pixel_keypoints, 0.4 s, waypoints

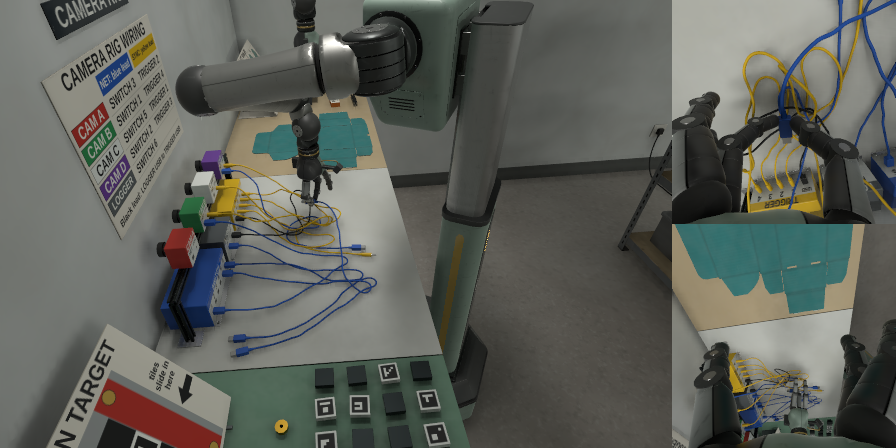R -88 -513 1391, 6 79 61, 100 -3 -5, 126, tips 0 -76 145, 23 102 129, 0 74 147, -23 102 129. L -69 -77 1205, 4 78 62, -37 59 -72, 11, tips 0 16 144, 23 -78 145, 0 -13 146, -23 -89 140. Base. Camera 791, -5 -78 -62

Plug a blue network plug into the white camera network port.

R470223500t500500500i500500500m500500500r500500500 L444390477448446482450441476t500487494i500500500m500519491r500500500 B500500500
